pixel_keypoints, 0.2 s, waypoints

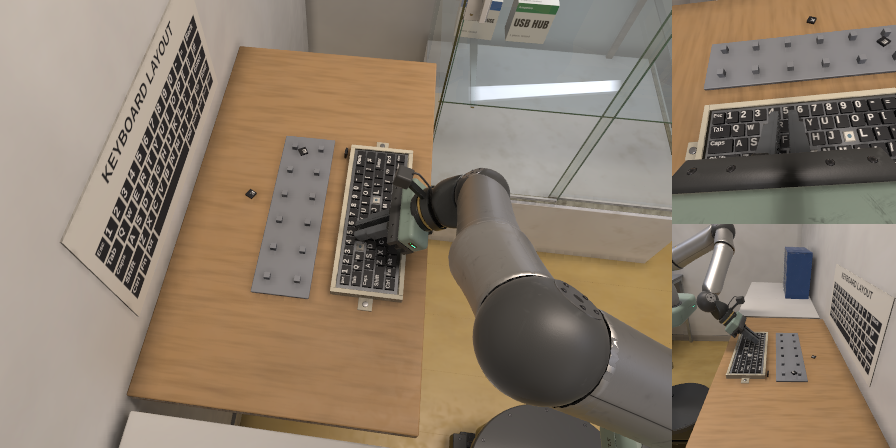R 48 10 874, -74 23 63, 14 -86 49, 10. Base. Camera 1652, -1 -49 -87

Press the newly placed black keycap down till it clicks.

R577468491517504493523474499 B500500500
